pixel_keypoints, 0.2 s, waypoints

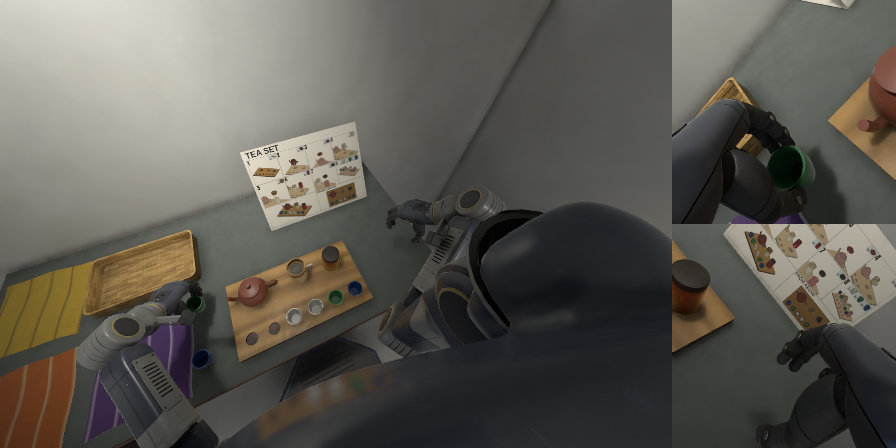R 195 23 654, 0 55 83, -70 -59 39, 64, tips 15 7 125, 24 86 126, 6 86 125, -10 40 66, -21 39 60. L -399 224 630, -1 55 83, 17 82 -54, 38, tips 15 -19 124, 24 -71 126, 6 -72 125, -10 -42 56, -22 -42 51. Base. Head -25 56. Camera 740, 0 -56 -83

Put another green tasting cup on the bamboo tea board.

R577472500t500500500i500500500m500501500r500500500l500500500 L333613449359643463361619452t501486497i499508499m500508498r500500500l500500500
